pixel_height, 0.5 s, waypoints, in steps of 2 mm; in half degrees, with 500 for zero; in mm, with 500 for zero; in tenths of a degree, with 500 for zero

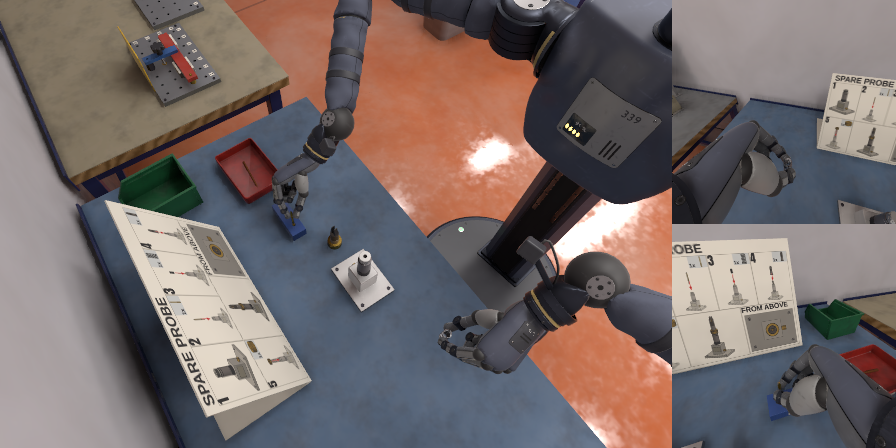R -109 828 476, 1 79 -61, -100 0 -2, 0, tips 15 38 124, 16 56 125, 6 44 74, -10 40 66, -21 39 59. L 168 669 162, -55 79 27, 44 0 90, 2, tips 15 -35 124, 16 -58 126, 7 -45 63, -10 -43 56, -22 -42 51. Base. Camera 1723, -1 88 47, 100 1 0

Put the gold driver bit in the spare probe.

R290209453t500503499i501498500m500500497r500500497l500500497 L448334527500500500498t501488496i502510496m500500500r500500500l501501500 B500500500
